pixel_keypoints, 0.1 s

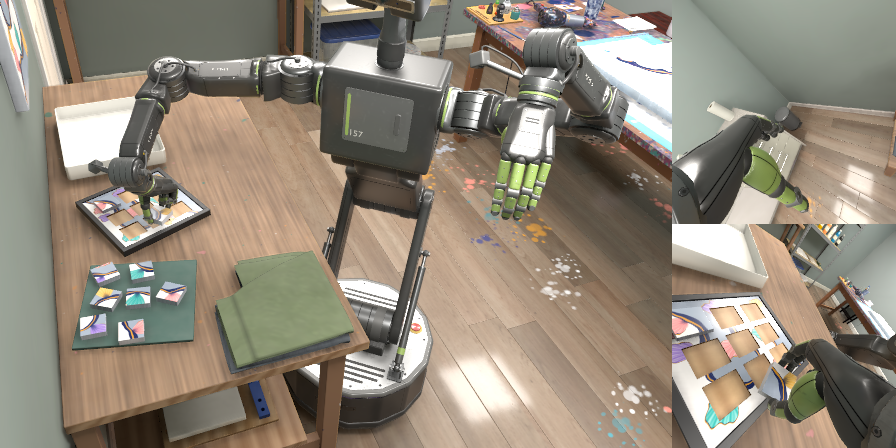R -453 -31 1544, -7 76 64, 33 -59 73, 49, tips 15 15 124, 24 79 126, 6 78 125, -10 42 57, -21 42 52. L 271 -58 983, -6 76 65, 30 -61 74, 96, tips 15 12 123, 21 -106 124, 4 -106 125, -13 -107 122, -28 -104 102. Base. Camera 1871, 6 -76 -65

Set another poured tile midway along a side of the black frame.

R314418509313483513327468504t500506500i500497500m500497499r500500501l501499502 L684350500 B500500500
